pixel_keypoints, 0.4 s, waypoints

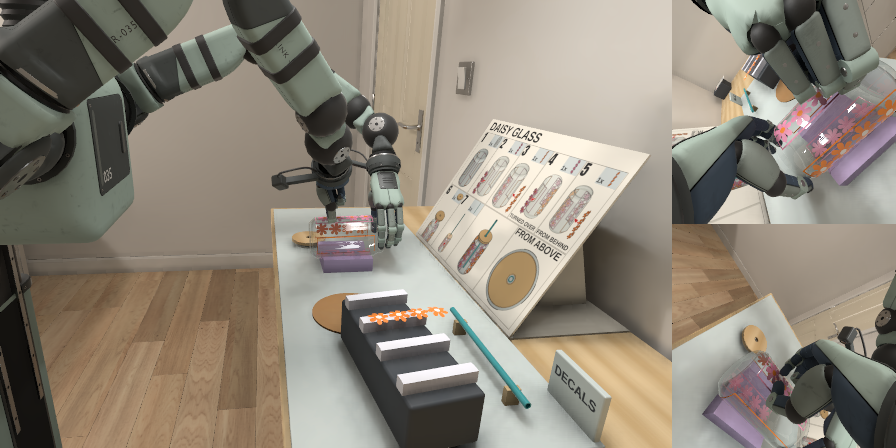R -8 -9 826, 13 88 46, -8 -45 89, 4, tips 14 27 89, 15 50 91, 5 37 62, -8 34 55. L 81 20 848, -4 93 37, -15 -37 92, 59, tips 13 -4 104, 18 -77 105, 4 -75 105, -10 -72 102. Base. Camera 356, 3 -95 -32

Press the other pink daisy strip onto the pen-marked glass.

R487404504503497506502491500t500503500i500497499m500500496r500500497 L547422500538505492546524508t501486499i500513500m500500500r500500500 B500500500
